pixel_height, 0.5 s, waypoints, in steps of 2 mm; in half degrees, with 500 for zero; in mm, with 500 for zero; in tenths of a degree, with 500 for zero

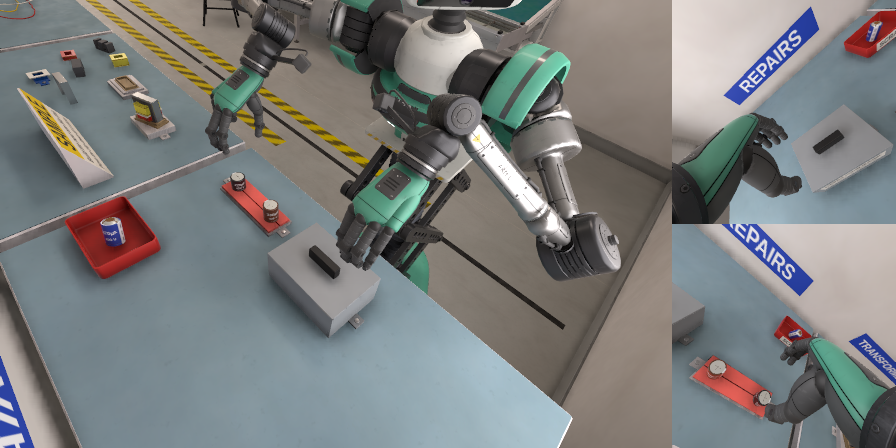R -154 440 613, -1 100 -1, -70 -1 -72, 72, tips 15 3 124, 24 90 125, 7 90 125, -10 40 66, -22 39 60. L 90 419 347, 1 100 -2, 75 1 66, 61, tips 15 -9 125, 21 -84 126, 4 -85 126, -13 -85 121, -28 -87 109. Base. Camera 1453, 8 74 67, 99 -10 0

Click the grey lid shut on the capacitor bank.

done
